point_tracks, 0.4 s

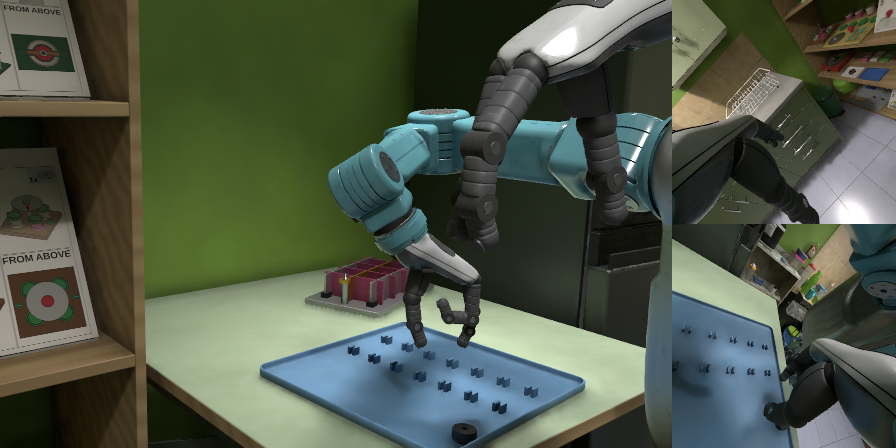R 132 140 882, -3 98 19, 100 1 10, 23, tips 15 20 124, 15 74 126, 6 44 74. L 119 -7 398, -2 98 18, 84 -8 54, 96, tips 15 12 123, 21 -106 124, 4 -106 125. Base. Camera 400, 3 -98 -18
0: (446.7, 241.3, 0.859)
1: (424.1, 335.9, 0.879)
2: (458.2, 335.6, 0.884)
3: (0.015, 0.020, 0.124)
4: (0.015, 0.074, 0.126)
5: (0.006, 0.044, 0.074)
10: (562.9, -11.7, 0.377)
11: (611.1, 204.3, 0.430)
12: (470.2, 219.5, 0.367)
13: (0.015, 0.012, 0.123)
14: (0.021, -0.106, 0.124)
15: (0.004, -0.106, 0.125)
base: (0.000, 0.000, 0.000)

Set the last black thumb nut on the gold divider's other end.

0: (469.2, 252.9, 0.805)
1: (449.2, 356.8, 0.815)
2: (476.2, 350.0, 0.839)
3: (0.015, 0.020, 0.125)
4: (0.015, 0.073, 0.126)
5: (0.006, 0.043, 0.074)
10: (563.1, -11.8, 0.376)
11: (611.2, 204.4, 0.429)
12: (470.2, 219.6, 0.367)
